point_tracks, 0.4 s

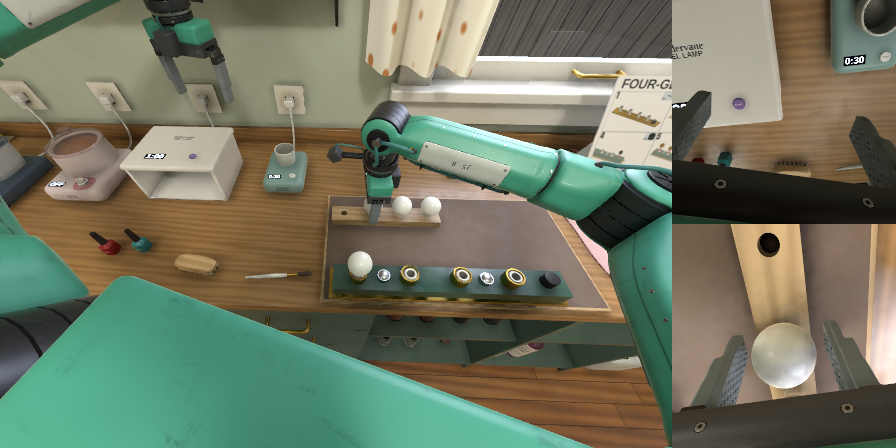R 87 -40 601, 0 61 80, 0 -80 61, 60. L -281 -282 531, 0 61 79, 95 25 -20, 110. Base. Camera 1367, 0 -61 -79
0: (377.9, 167.2, 0.506)
1: (372.8, 219.4, 0.577)
2: (370.0, 194.2, 0.625)
10: (174.0, 19.0, 0.437)
11: (229.2, 94.7, 0.518)
12: (177.6, 85.6, 0.544)
base: (0.000, 0.000, 0.000)

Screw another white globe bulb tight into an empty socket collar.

0: (378.5, 167.8, 0.508)
1: (372.4, 215.9, 0.586)
2: (370.4, 198.0, 0.620)
10: (174.0, 19.0, 0.437)
11: (229.1, 94.8, 0.519)
12: (177.5, 85.6, 0.544)
